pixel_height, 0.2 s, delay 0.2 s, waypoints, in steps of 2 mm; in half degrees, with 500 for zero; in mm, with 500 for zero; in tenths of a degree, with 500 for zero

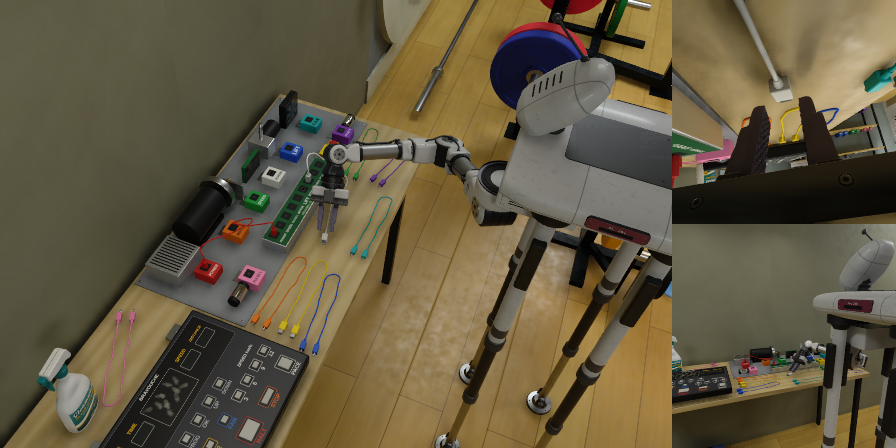R 34 1527 1333, -11 71 -70, 99 -1 -16, 27. Base. Camera 2415, 3 75 66, 100 -4 0

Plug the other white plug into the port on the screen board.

R325232435501500500500 B500501500
